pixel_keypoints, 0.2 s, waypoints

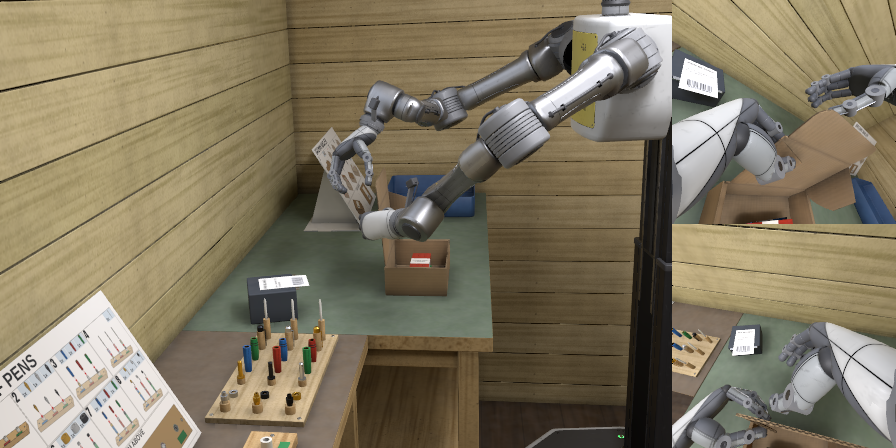R 44 -100 1984, 14 95 -26, -92 22 32, 55, tips 13 15 134, 25 86 136, 7 86 135, -11 87 131. L 107 -12 1973, 15 -3 99, 97 -17 -15, 2, tips 16 -33 133, 25 -51 134, 8 -53 134, -11 -55 129. Base. Camera 720, -5 -96 -27

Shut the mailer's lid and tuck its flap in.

R510371501532433500502445501t500500500i500500500r500500500 L537495501545492501540493500t492473490i495518490m499508496r500502499 B500500500
